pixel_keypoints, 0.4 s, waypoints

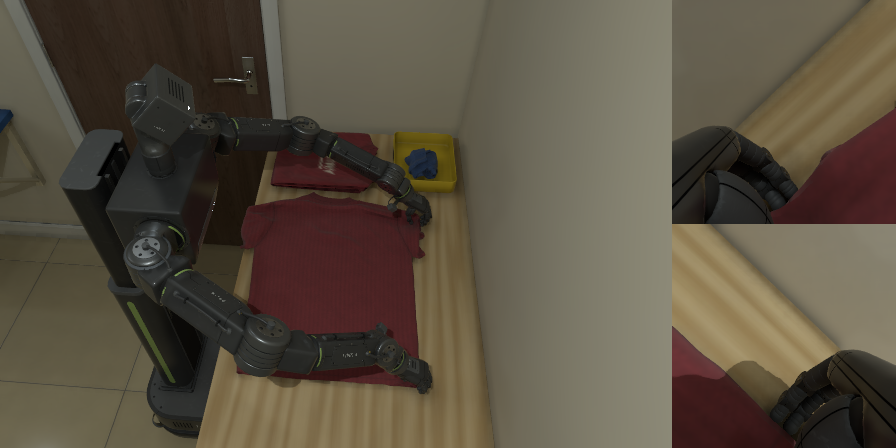R 194 392 1315, -1 65 76, 100 6 -5, 21, tips 12 23 104, 18 57 105, 3 57 105, -10 56 102, -24 58 92. L 258 -5 1655, 0 65 76, -100 -6 5, 20, tips 12 -23 104, 18 -57 105, 4 -55 105, -11 -56 102, -24 -57 92. Base. Camera 1265, 1 -65 -76

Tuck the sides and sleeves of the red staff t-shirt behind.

R579697501567728501579730501t500503501i500493500m500493500r500492500l500492500 L582457501573495501582497501t500496501i500507500m500508500r500508500l500508500 B500500500
